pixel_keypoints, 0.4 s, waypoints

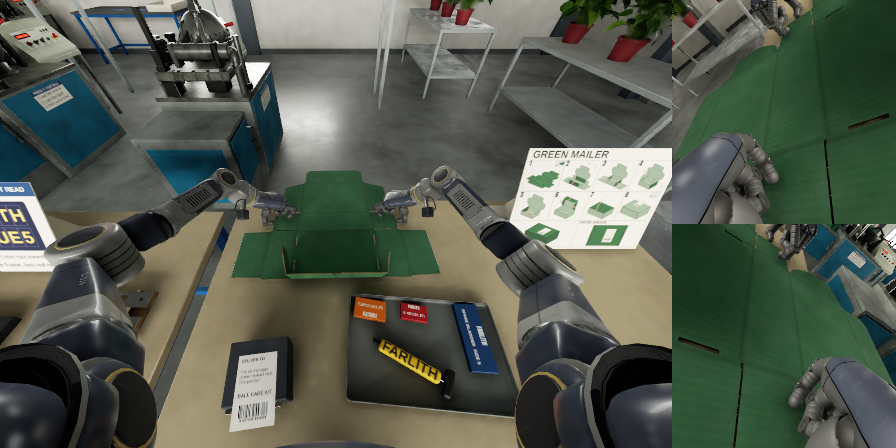R 185 -16 794, -6 62 78, -93 -32 18, 30, tips 15 15 107, 16 77 108, 6 43 74, -10 40 66, -22 39 59. L -191 -9 789, 6 62 78, -91 35 -21, 30, tips 15 -15 107, 16 -78 107, 7 -43 74, -10 -40 66, -21 -39 60. Base. Head 0 50. Camera 1377, 0 -64 -77

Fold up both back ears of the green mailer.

R560457500555495504544490498t502502500i500500500m500500500r500500500l500500500 L436459500441498504452491498t501499500i500500500m500500500r500500500l500500500 B500500500
